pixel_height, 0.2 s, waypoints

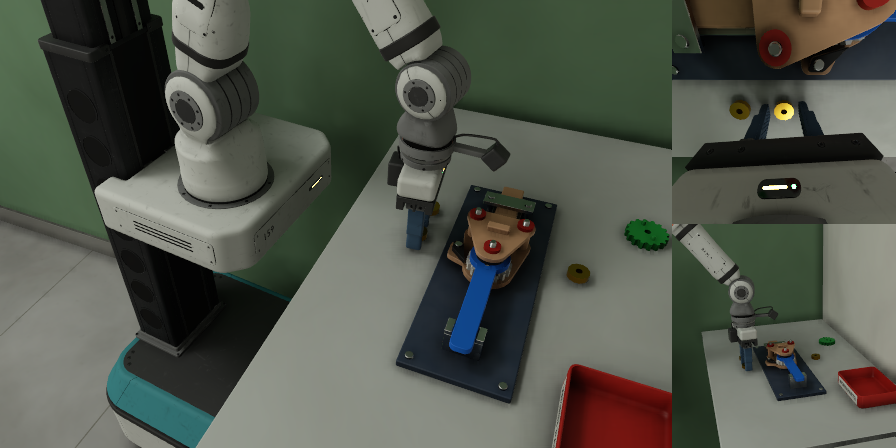R 108 546 627, 0 100 0, -31 0 -95, 41. Base. Camera 562, -1 65 76, 100 1 0

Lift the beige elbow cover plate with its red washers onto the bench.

R418217036500501500500 B500500500
